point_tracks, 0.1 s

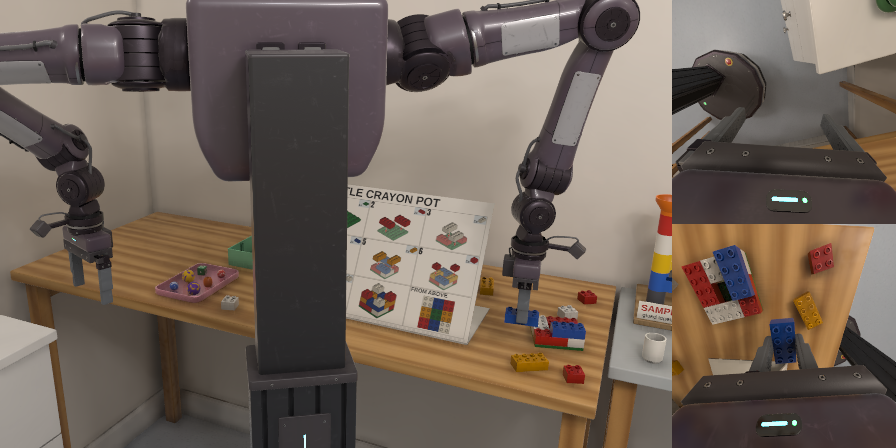R 367 174 1314, -1 95 31, -30 30 -91, 30. L -477 126 1306, -1 95 31, -70 -23 68, 110. Base. Camera 663, 1 -95 -31
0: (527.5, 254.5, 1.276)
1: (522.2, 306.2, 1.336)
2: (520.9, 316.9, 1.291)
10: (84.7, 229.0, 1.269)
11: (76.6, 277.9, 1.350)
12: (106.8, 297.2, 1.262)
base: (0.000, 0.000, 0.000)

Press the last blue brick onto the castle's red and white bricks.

0: (541.1, 246.1, 1.311)
1: (534.7, 297.9, 1.367)
2: (535.1, 306.0, 1.330)
10: (84.9, 228.9, 1.269)
11: (76.7, 277.8, 1.350)
12: (106.9, 297.1, 1.262)
